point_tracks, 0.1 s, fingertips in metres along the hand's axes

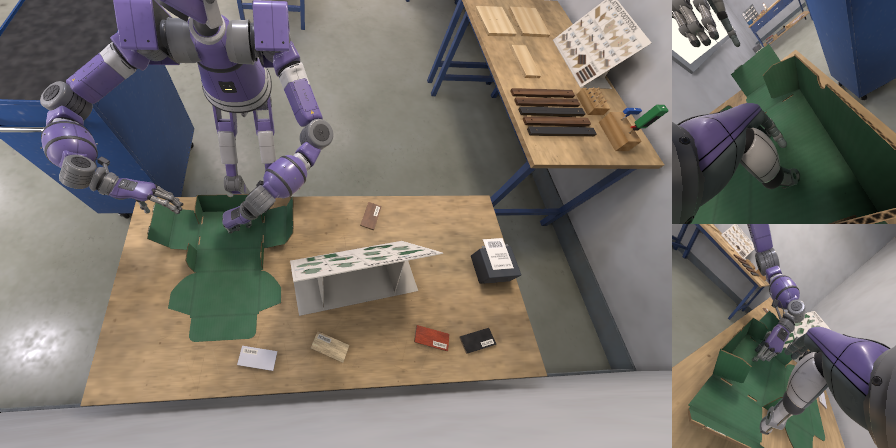R -543 -52 957, 24 59 77, 97 -14 -19, 96, tips 15 -12 123, 21 105 124, 4 106 126, -13 107 122. L -352 9 1110, -7 45 89, 99 -10 13, 25, tips 17 -17 124, 16 -69 124, 7 -44 73, -10 -41 64. Base. Camera 1039, 8 -44 -89
0: (133.0, 179.9, 0.864)
1: (145.9, 209.3, 0.968)
2: (177.9, 203.7, 0.946)
3 thumb: (0.015, -0.012, 0.123)
4 index: (0.021, 0.105, 0.124)
5 middle: (0.004, 0.106, 0.126)
6 ring: (-0.013, 0.107, 0.122)
10: (230.6, 209.5, 1.003)
11: (244.5, 224.9, 1.113)
12: (231.9, 226.2, 1.107)
13 thumb: (0.017, -0.017, 0.124)
14 index: (0.016, -0.069, 0.124)
15 middle: (0.007, -0.044, 0.073)
16 ring: (-0.010, -0.041, 0.064)
base: (0.000, 0.000, 0.000)

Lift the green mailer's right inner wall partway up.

0: (133.4, 181.6, 0.862)
1: (146.7, 210.6, 0.966)
2: (177.4, 205.4, 0.945)
3 thumb: (0.015, -0.001, 0.125)
4 index: (0.021, 0.095, 0.126)
5 middle: (0.004, 0.101, 0.126)
6 ring: (-0.013, 0.102, 0.122)
10: (232.4, 211.5, 1.018)
11: (245.8, 226.4, 1.129)
12: (233.3, 227.6, 1.123)
13 thumb: (0.015, -0.020, 0.124)
14 index: (0.015, -0.075, 0.125)
16 ring: (-0.010, -0.041, 0.065)
